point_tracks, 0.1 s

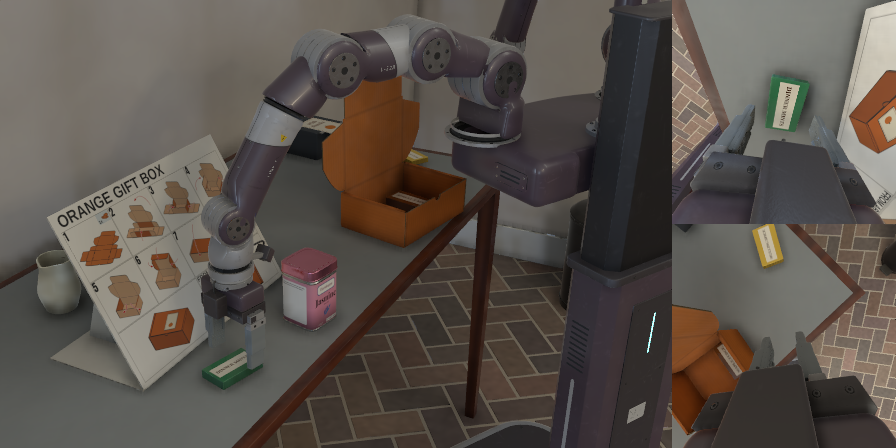R 314 -233 1989, -23 68 70, 89 -15 44, 34. L -159 197 1357, 0 90 43, -75 -28 60, 80. Base. Camera 1579, 0 -90 -43
0: (488.7, 81.7, 1.905)
1: (460.8, 123.8, 1.977)
2: (479.7, 121.6, 2.000)
10: (230.8, 280.7, 1.306)
11: (214.0, 335.7, 1.387)
12: (256.6, 359.0, 1.327)
base: (0.000, 0.000, 0.000)

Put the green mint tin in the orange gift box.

0: (488.7, 81.6, 1.905)
1: (460.8, 123.8, 1.977)
2: (479.7, 121.6, 2.000)
10: (232.0, 294.5, 1.317)
11: (214.8, 348.4, 1.397)
12: (257.1, 372.1, 1.337)
